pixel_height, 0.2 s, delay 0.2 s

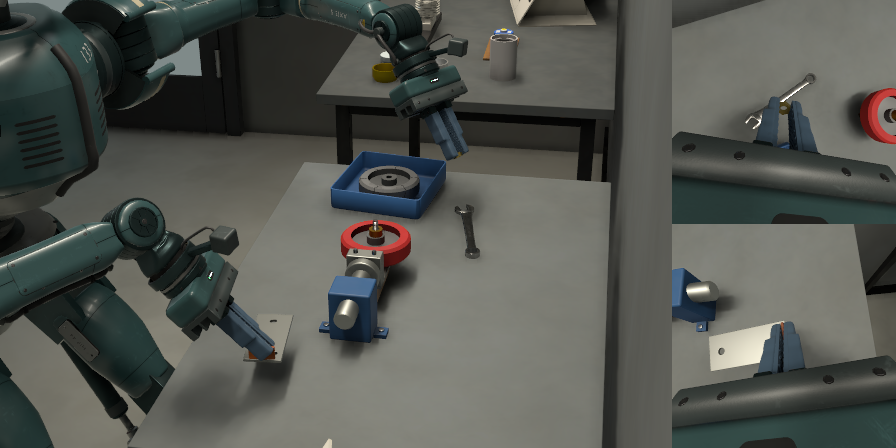R -113 733 1106, 67 74 -8, -11 -1 -99, 3. L 159 680 1549, 39 79 -46, -76 0 -65, 13. Base. Camera 804, -2 46 89, 100 3 0

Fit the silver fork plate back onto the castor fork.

R295280121501505500497 L454149124500500500488 B500500500
